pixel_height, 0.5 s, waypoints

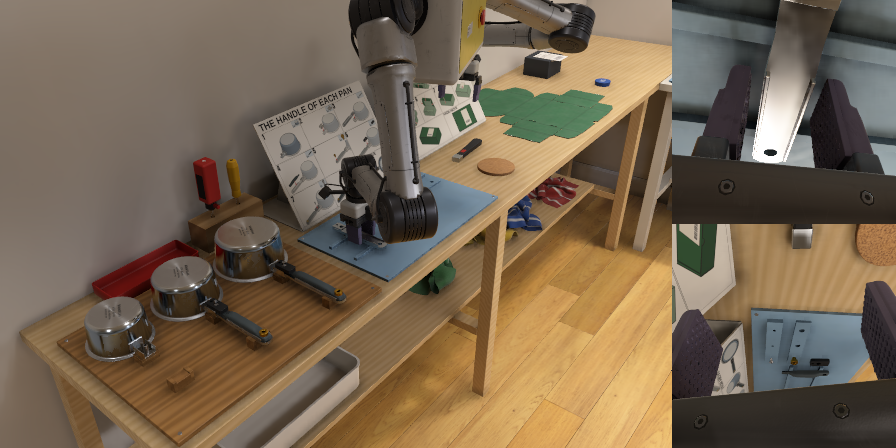R 341 683 1887, -6 99 -12, 91 0 -42, 94. L 26 847 1376, 1 100 0, 66 0 75, 42. Base. Camera 865, -2 51 86, 100 4 0

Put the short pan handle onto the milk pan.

L360233017500500500458
